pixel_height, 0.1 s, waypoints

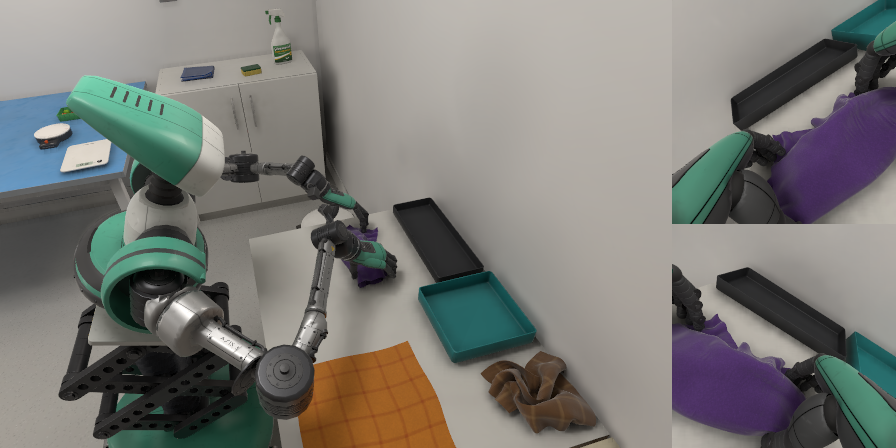R 40 785 781, -5 99 16, 96 0 30, 68, tips 15 12 127, 21 92 128, 4 99 125, -13 98 122, -28 98 106. L -13 784 945, 4 98 -17, -98 0 -19, 89, tips 15 5 124, 21 -98 125, 4 -100 125, -13 -100 122, -28 -101 104. Base. Camera 802, -3 63 78, 100 5 0

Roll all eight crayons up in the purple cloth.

R367270017500500500488t501508500i500496500m500495500r500496500l500497502 L345230017500501500490t500493501i500502500m500502500r500505500l500503502 B500500500
